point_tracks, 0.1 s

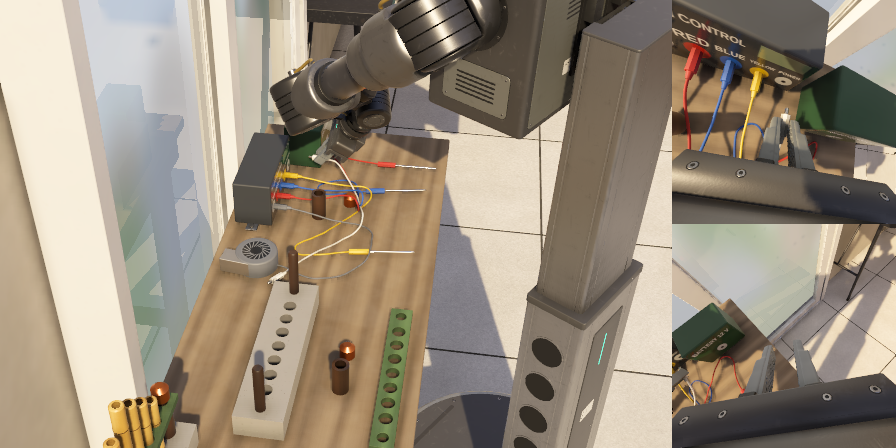R 169 -368 2128, -50 31 81, 66 -46 59, 25. L -31 -150 2054, -51 43 75, 17 -80 57, 11. Base. Camera 1221, 0 -79 -62
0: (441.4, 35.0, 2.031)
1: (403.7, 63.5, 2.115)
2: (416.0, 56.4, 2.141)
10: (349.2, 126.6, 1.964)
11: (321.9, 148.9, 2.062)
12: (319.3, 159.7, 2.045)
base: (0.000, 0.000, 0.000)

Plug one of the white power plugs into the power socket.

0: (441.5, 35.0, 2.030)
1: (403.7, 63.5, 2.114)
2: (416.0, 56.4, 2.140)
10: (334.7, 131.9, 1.978)
11: (307.8, 156.7, 2.072)
12: (306.2, 163.6, 2.060)
